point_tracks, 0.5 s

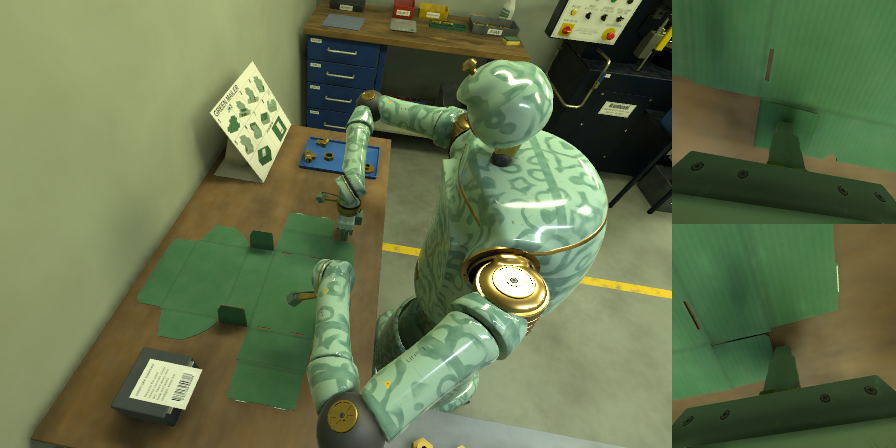R 26 39 1044, -7 67 74, 15 -73 67, 0. L -18 251 838, -6 66 75, 15 -73 66, 0. Base. Camera 1609, 7 -67 -74
0: (347.1, 208.5, 0.955)
1: (343.0, 237.8, 1.037)
2: (343.8, 233.0, 1.050)
10: (330.3, 299.2, 0.749)
11: (328.4, 319.0, 0.845)
12: (327.1, 326.4, 0.831)
base: (0.000, 0.000, 0.000)

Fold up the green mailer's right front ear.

0: (347.2, 205.9, 0.953)
1: (342.8, 238.0, 1.026)
2: (343.6, 233.5, 1.041)
10: (329.9, 300.2, 0.752)
11: (328.2, 319.9, 0.848)
12: (326.8, 327.3, 0.835)
